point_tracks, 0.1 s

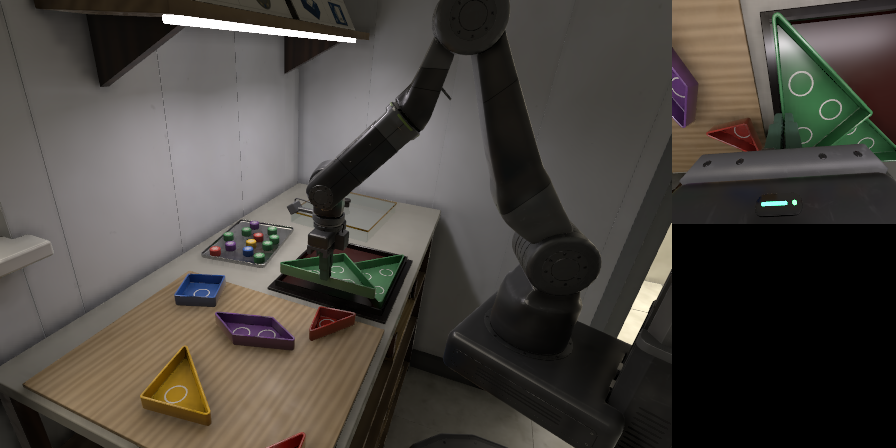R -24 114 873, -6 91 42, 37 -37 85, 3. Base. Camera 548, 6 -91 -42
0: (327.1, 225.3, 0.823)
1: (322.5, 274.8, 0.863)
2: (326.5, 270.0, 0.883)
base: (0.000, 0.000, 0.000)

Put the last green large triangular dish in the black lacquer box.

0: (327.1, 225.5, 0.824)
1: (322.8, 274.6, 0.866)
2: (326.3, 270.4, 0.883)
